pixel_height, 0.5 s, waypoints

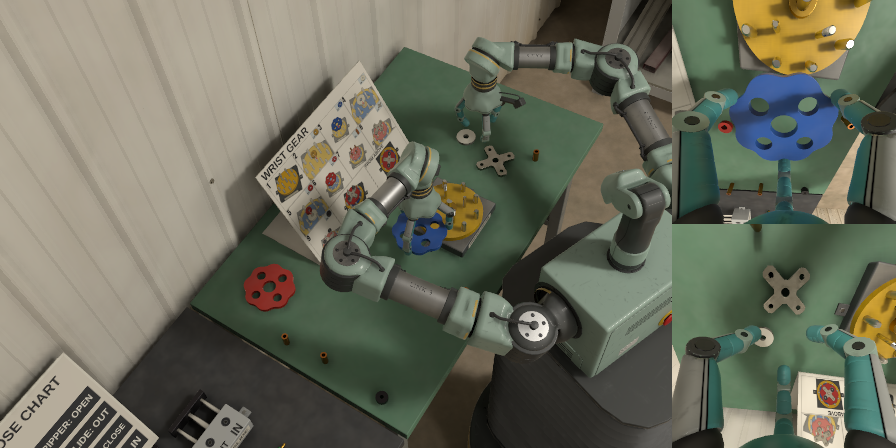R 199 1551 1323, 0 100 0, -82 0 -58, 59, tips 0 -38 147, 32 18 147, -32 19 147. L 30 1557 1034, 0 100 -1, 100 0 4, 116, tips 0 66 148, 57 -32 148, -59 -33 147. Base. Camera 1676, -9 82 56, 99 11 0

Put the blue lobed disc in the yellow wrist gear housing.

R480125126500500500501t500500500i500500500m500500500 L450189123501513500485t500486501i479509501m522512501 B500500500
